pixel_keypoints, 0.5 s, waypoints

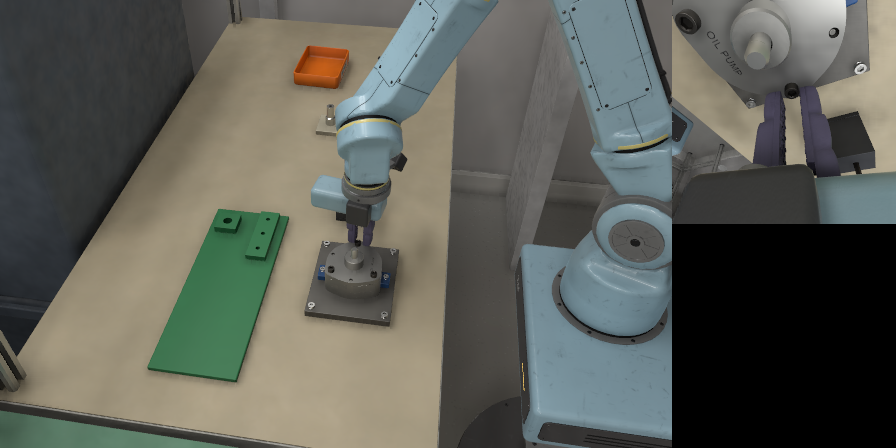R 42 18 959, 0 73 68, -94 -23 24, 12. Camera 727, 0 -73 -68

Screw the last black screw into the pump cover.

R529422496538519496515511497
